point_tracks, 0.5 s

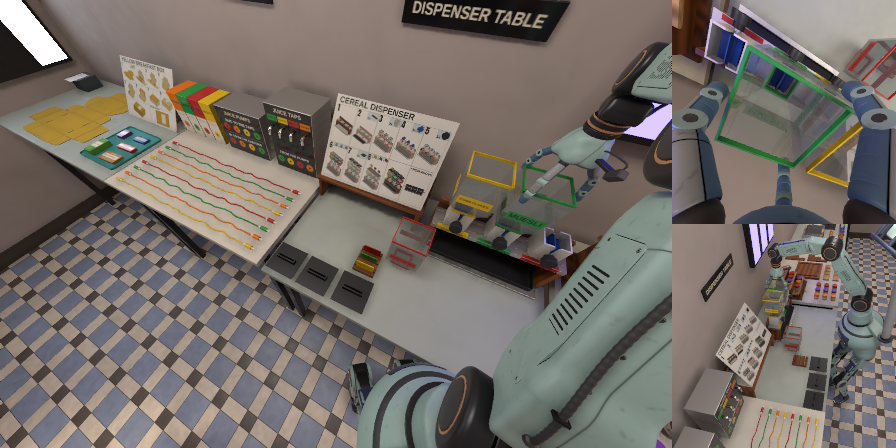R 523 -96 565, 1 58 82, -88 -38 28, 137, tips 0 -75 148, 66 38 147, -67 39 146. Base. Camera 721, 0 -58 -81
0: (585.0, 143.6, 0.467)
1: (579.2, 195.6, 0.543)
2: (508.1, 175.0, 0.587)
3: (0.000, -0.075, 0.148)
4: (0.066, 0.038, 0.147)
5: (-0.067, 0.039, 0.146)
base: (0.000, 0.000, 0.000)

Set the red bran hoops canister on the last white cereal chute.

0: (594.7, 131.7, 0.446)
1: (588.6, 188.0, 0.521)
2: (511.7, 166.5, 0.566)
3: (0.000, -0.080, 0.147)
4: (0.071, 0.041, 0.147)
5: (-0.070, 0.041, 0.146)
